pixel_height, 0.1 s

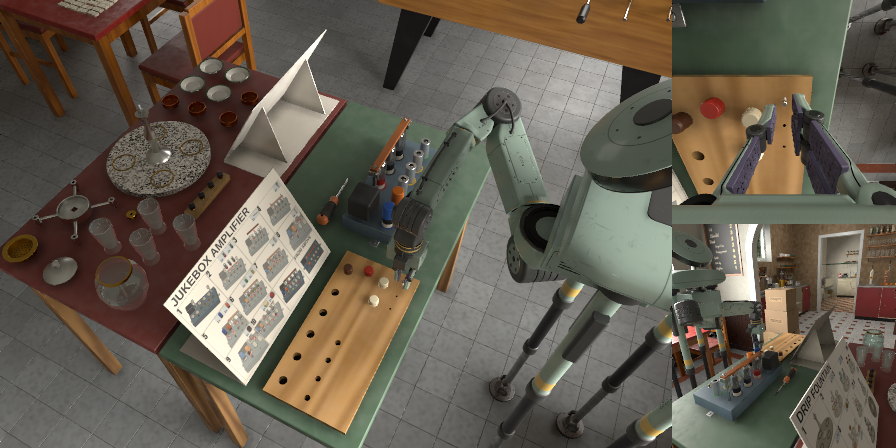R 148 1145 706, 0 100 0, 89 0 -46, 18. Base. Camera 1189, -1 79 61, 100 2 0

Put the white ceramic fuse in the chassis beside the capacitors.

R402277040500500500500 B500500500
